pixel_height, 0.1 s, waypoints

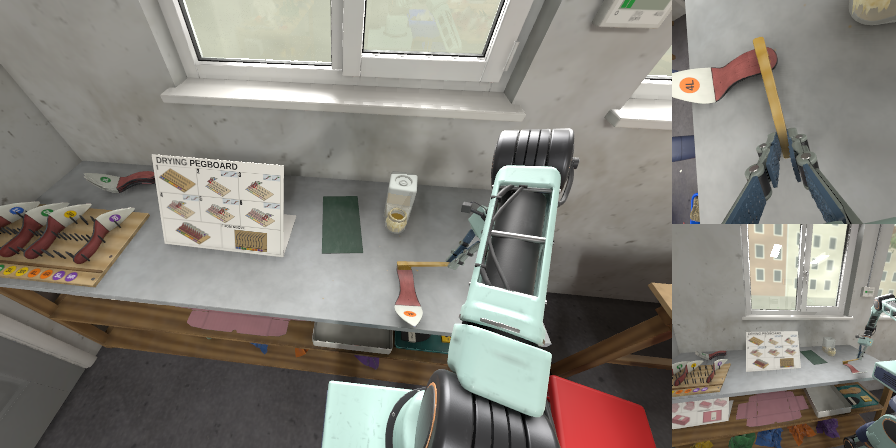R 365 714 473, -40 90 -18, 5 22 97, 13. Base. Head 6 49. Camera 763, 0 75 66, 100 0 0

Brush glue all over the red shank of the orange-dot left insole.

R452255046504501503497 B500499500 E499500
